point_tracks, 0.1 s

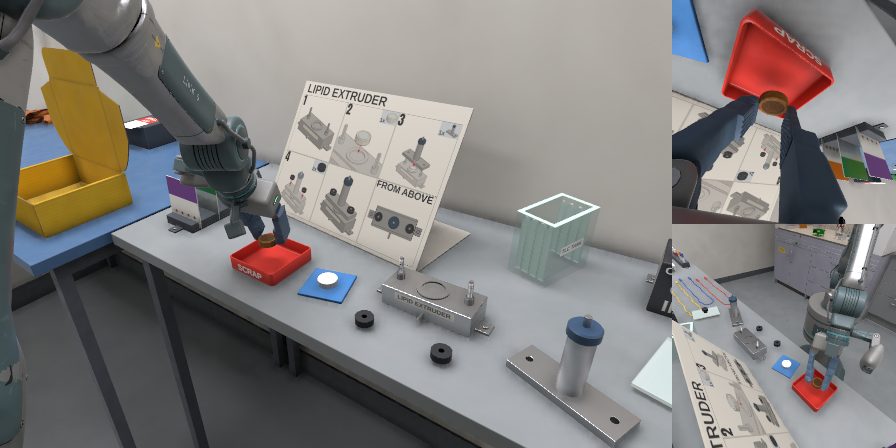R -138 12 849, 11 49 86, -95 -21 24, 32. Camera 473, -4 -88 -47
0: (241.3, 193.6, 0.745)
1: (273.2, 232.3, 0.842)
2: (247.3, 226.4, 0.855)

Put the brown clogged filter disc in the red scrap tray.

0: (239.2, 193.3, 0.748)
1: (269.7, 231.6, 0.846)
2: (246.7, 226.3, 0.857)
